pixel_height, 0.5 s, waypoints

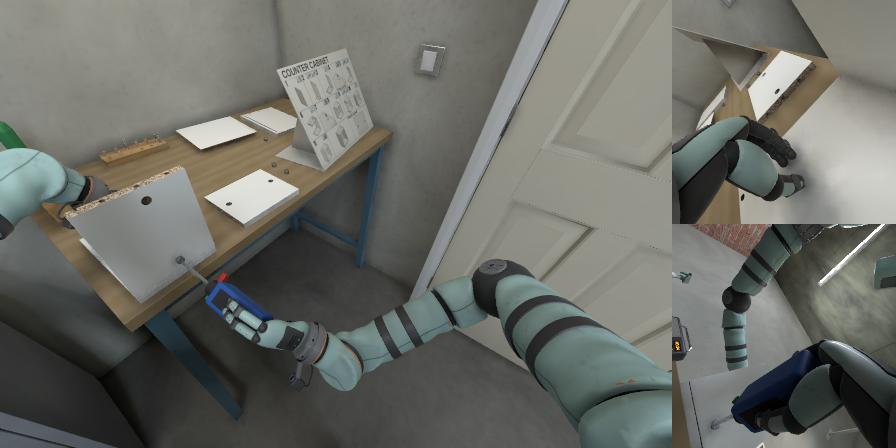R -143 398 220, -84 -4 54, -24 -86 -44, 37, tips 13 10 105, 19 59 106, 3 60 105. L -386 413 415, -1 100 0, -58 0 -82, 18, tips 12 -24 105, 20 -54 105, 6 -55 105. Base. Head -14 32. Camera 441, 3 68 74, 100 -4 0

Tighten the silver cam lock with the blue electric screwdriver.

R233305043500500500485t500516499i498486496m501491496 L153233013500500500502t504500500i500497500m500501499 B500500500
